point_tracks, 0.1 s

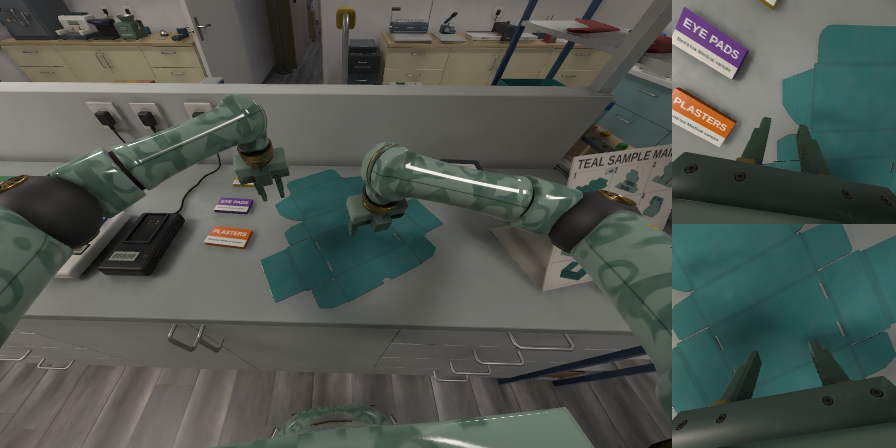R 74 9 534, -6 43 90, 97 -19 16, 62. L -164 -78 583, 1 54 84, 97 -22 13, 34. Base. Head -5 49. Camera 482, 0 -66 -75
0: (377.4, 200.4, 0.426)
1: (349.5, 230.2, 0.527)
2: (382.0, 223.4, 0.540)
10: (257.9, 156.6, 0.483)
11: (282.3, 191.0, 0.587)
12: (261.4, 195.2, 0.580)
base: (0.000, 0.000, 0.000)
head: (-0.083, 0.849)

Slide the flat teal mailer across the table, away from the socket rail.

0: (382.3, 194.7, 0.453)
1: (357.1, 226.2, 0.552)
2: (384.7, 220.5, 0.564)
10: (280.2, 155.0, 0.517)
11: (297.7, 188.6, 0.620)
12: (281.1, 191.8, 0.614)
head: (-0.081, 0.849)
